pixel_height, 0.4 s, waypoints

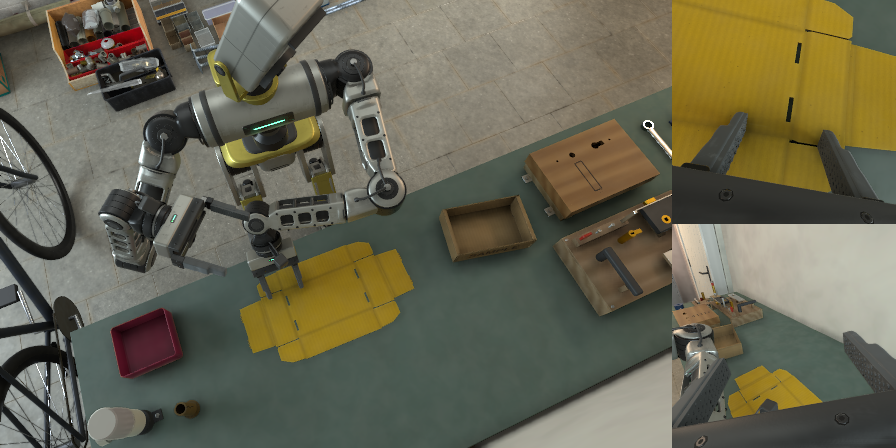R -218 753 289, 95 16 -26, -23 -19 -96, 110. L -166 1064 286, 20 81 -55, -94 0 -34, 69. Base. Camera 1081, -3 92 39, 100 4 0

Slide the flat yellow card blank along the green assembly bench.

R231241328 L282285013502500500501 B500500500
